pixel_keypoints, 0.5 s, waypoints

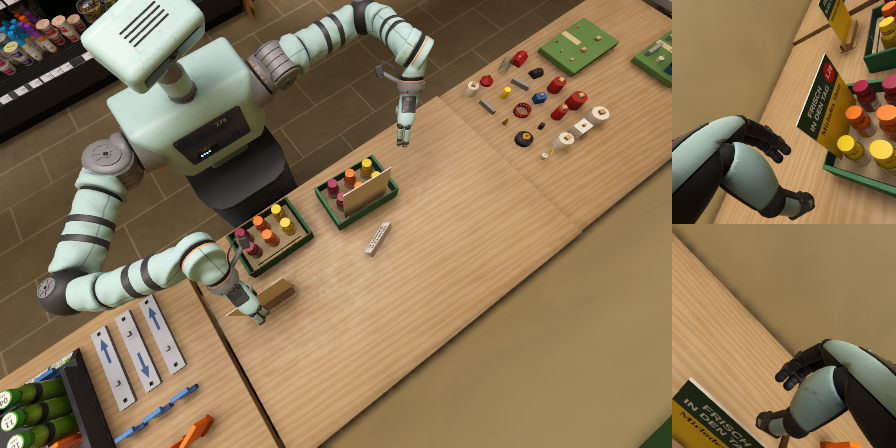R -181 185 708, 7 32 95, 56 77 -30, 36, tips 12 15 105, 17 63 106, 4 63 105. L 176 -248 828, 6 32 95, 1 -95 32, 45, tips 12 -10 104, 17 -68 106, 4 -68 105. Base. Camera 956, -6 -32 -95

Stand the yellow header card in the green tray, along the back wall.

R405611501418604500428630503t500499500i500500500m500500500 L570320501562348502563382499t500500500i500500500m500500500 B474492500
